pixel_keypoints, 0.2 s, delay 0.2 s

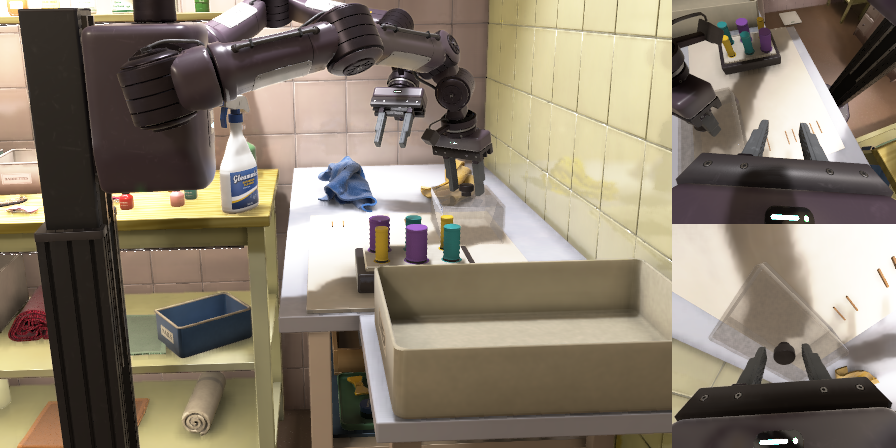R 264 -76 1495, 19 87 46, -74 -18 65, 50. L 114 -175 1547, -22 90 -38, -93 -8 35, 43. Base. Camera 457, -2 -96 -28

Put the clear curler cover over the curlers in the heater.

R622361500637446507620441494 L564303500 B500500500
